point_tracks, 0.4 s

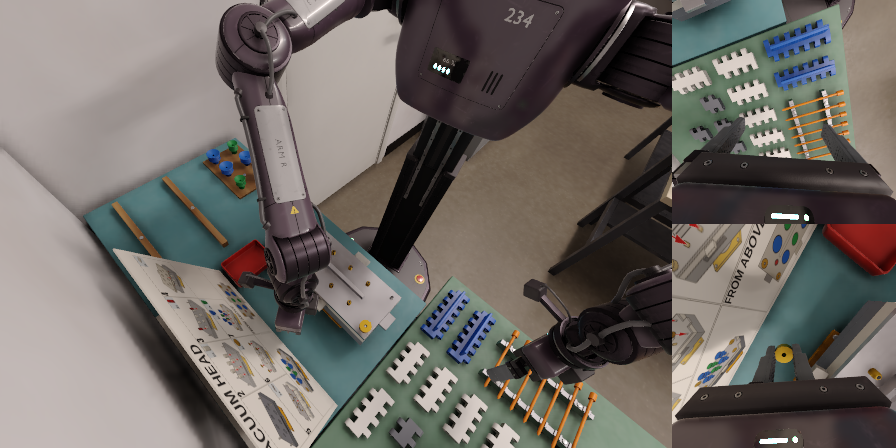R -89 201 662, -9 56 83, 14 -81 56, 23. L 331 245 547, -10 55 83, 92 -28 29, 110. Base. Camera 740, 9 -55 -83
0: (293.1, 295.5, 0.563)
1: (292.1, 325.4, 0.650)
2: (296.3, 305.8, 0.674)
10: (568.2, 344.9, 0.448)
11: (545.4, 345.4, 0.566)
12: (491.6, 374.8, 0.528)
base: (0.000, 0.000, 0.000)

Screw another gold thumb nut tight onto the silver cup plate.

0: (291.6, 280.3, 0.563)
1: (294.7, 306.2, 0.658)
2: (291.4, 297.9, 0.667)
10: (568.3, 345.2, 0.448)
11: (545.4, 345.6, 0.566)
12: (491.6, 375.0, 0.528)
